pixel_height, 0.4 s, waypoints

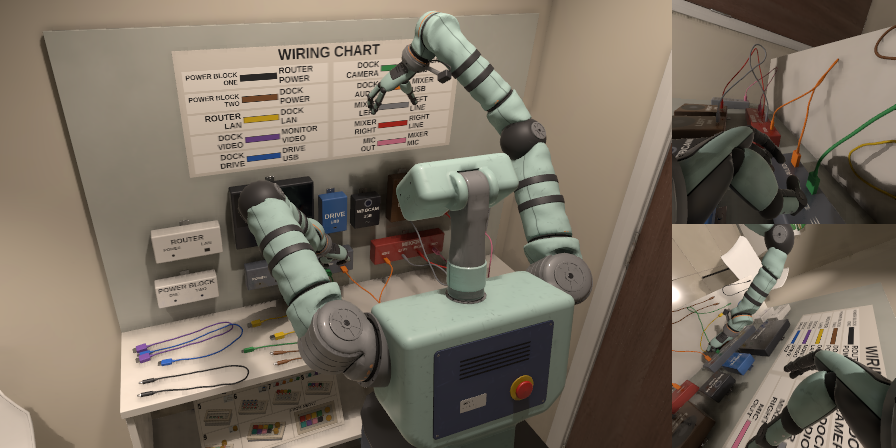R 139 316 1161, 12 85 52, -98 19 -7, 81, tips 13 -10 103, 18 89 104, 3 90 105. L -6 778 1176, -19 83 52, -96 -4 -28, 12, tips 17 -22 91, 14 -56 92, 5 -37 56. Base. Camera 921, 0 48 88, 100 -1 0

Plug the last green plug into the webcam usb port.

R393105606t500500500i500500500 L341231288496463493499t498500500i500500500m500500506 B500500500
